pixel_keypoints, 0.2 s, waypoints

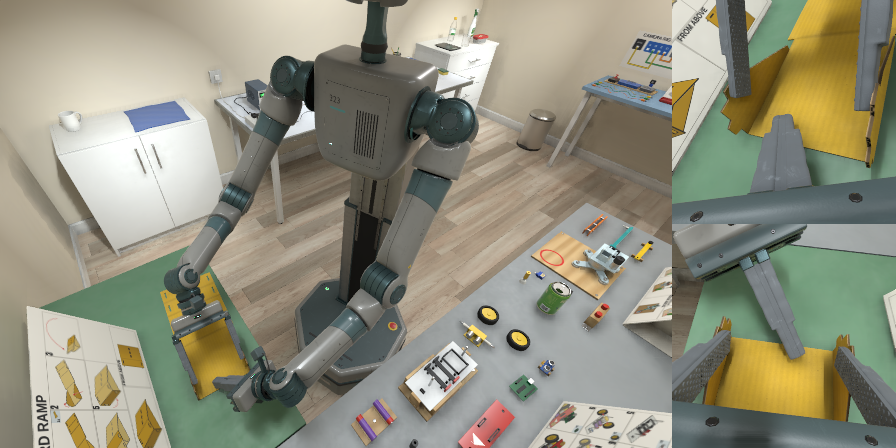R -324 390 915, 35 93 5, -84 34 -42, 117. L -323 437 919, -82 22 53, 45 -34 83, 0. Base. Camera 1774, 4 -74 -68

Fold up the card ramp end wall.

R365651500404692499358730502 L413738510386733511382741511
